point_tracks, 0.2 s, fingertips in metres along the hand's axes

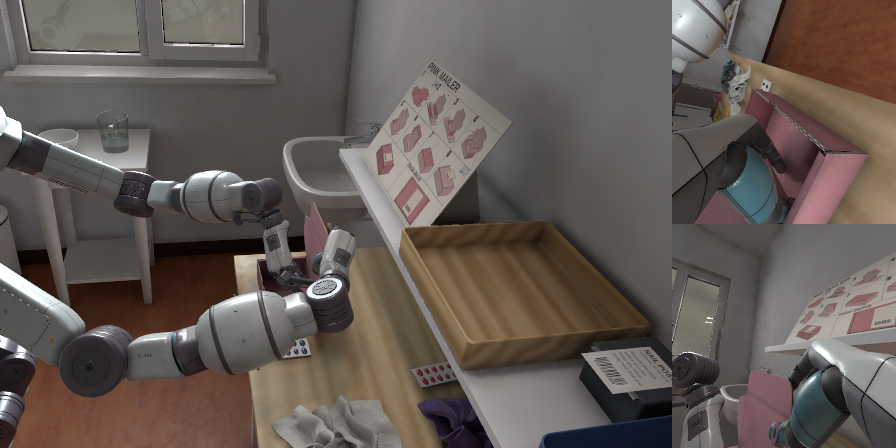R -26 62 1356, -24 6 97, 50 -85 18, 24, tips 21 28 153, 22 89 155, 9 54 93. L -102 155 1550, 46 67 59, -6 -64 77, 22, tips 21 -28 153, 22 -88 155, 9 -54 93. Base. Camera 1746, 8 -85 -51
0: (336.8, 248.5, 1.240)
1: (319.3, 257.7, 1.352)
2: (328.8, 241.6, 1.360)
3 thumb: (0.021, 0.028, 0.153)
4 index: (0.022, 0.089, 0.155)
5 middle: (0.009, 0.054, 0.093)
10: (273.3, 252.7, 1.479)
11: (296.7, 275.8, 1.566)
12: (296.8, 287.2, 1.533)
13 thumb: (0.021, -0.028, 0.153)
14 index: (0.022, -0.088, 0.155)
15 middle: (0.009, -0.054, 0.093)
base: (0.000, 0.000, 0.000)

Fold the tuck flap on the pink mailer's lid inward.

0: (329.6, 253.0, 1.239)
1: (320.9, 259.4, 1.357)
2: (325.9, 241.4, 1.358)
4 index: (0.022, 0.088, 0.155)
10: (274.0, 259.8, 1.491)
11: (296.1, 281.3, 1.581)
12: (296.0, 293.6, 1.548)
14 index: (0.022, -0.091, 0.156)
15 middle: (0.009, -0.054, 0.094)
